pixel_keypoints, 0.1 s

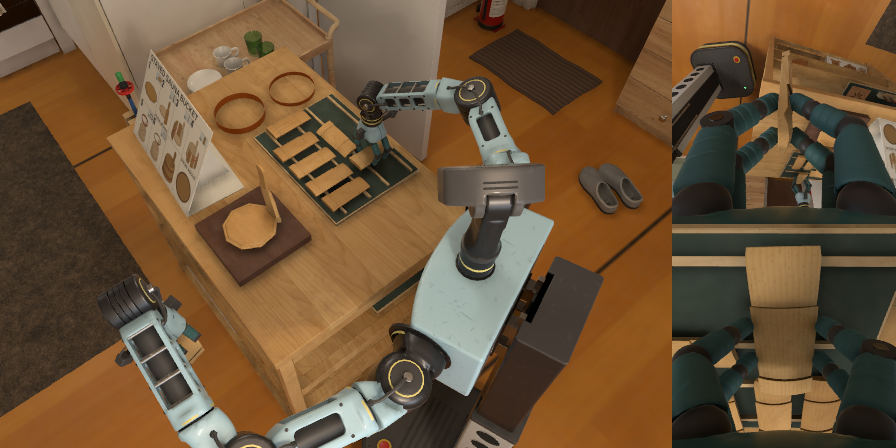R 107 -217 1690, 5 56 83, 62 64 -46, 51, tips 19 -33 131, 19 34 131, -19 35 131, -19 -34 131. L -295 213 1064, 12 42 90, -79 -51 34, 4, tips 19 11 130, 19 -10 131, -19 -10 131, -19 10 131. Base. Camera 1328, -5 -57 -82

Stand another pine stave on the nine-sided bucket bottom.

R530345472528378474537396476t500504499i500493499m500494499r500506499 L319641499341663498348671500t500486494i500522488m500522488r500476487 B500500500
